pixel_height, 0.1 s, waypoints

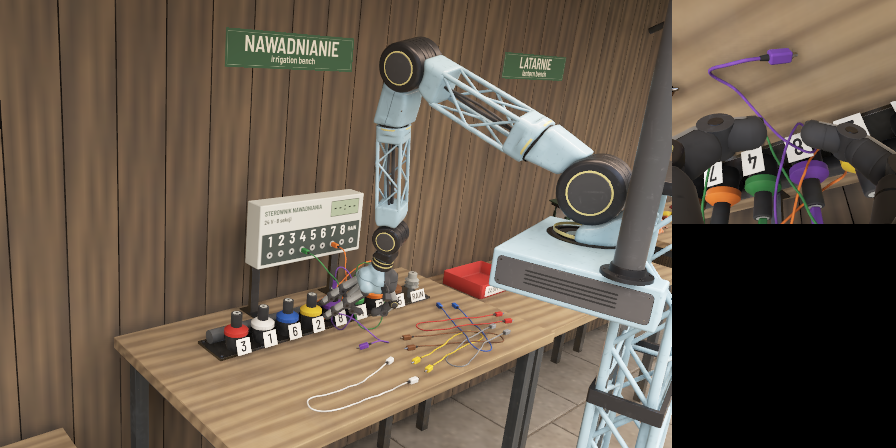R 150 758 1709, -14 95 26, -97 -8 -22, 26, tips 0 -25 158, 30 125 157, 0 23 160, -30 125 157. Camera 868, 2 28 96, 100 -8 0

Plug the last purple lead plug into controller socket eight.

R367321087496443502499t500500500i500499501m500500500r500500500
